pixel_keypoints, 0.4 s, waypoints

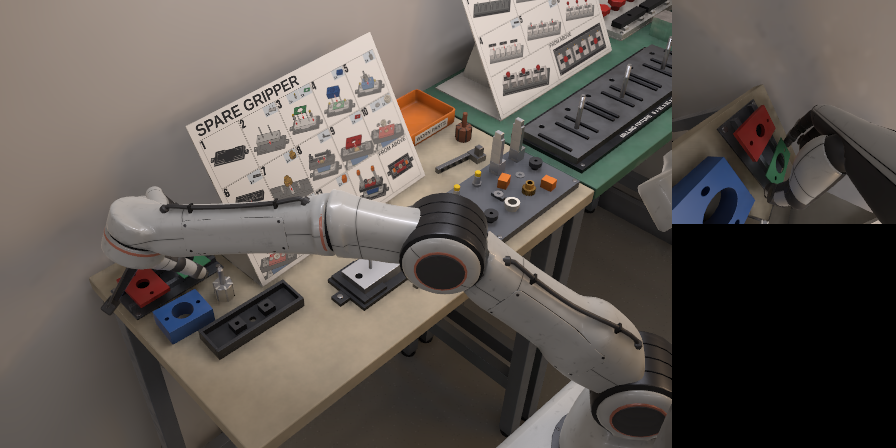R -271 57 1307, 41 34 84, -72 -45 53, 50, tips 21 17 177, 22 114 178, 9 63 92, -14 59 82, -31 59 74. Base. Camera 942, -4 -74 -67

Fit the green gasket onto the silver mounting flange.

R296488480351536484331515478t500507500i500494500m500500501r499501499l501500500 B500500500
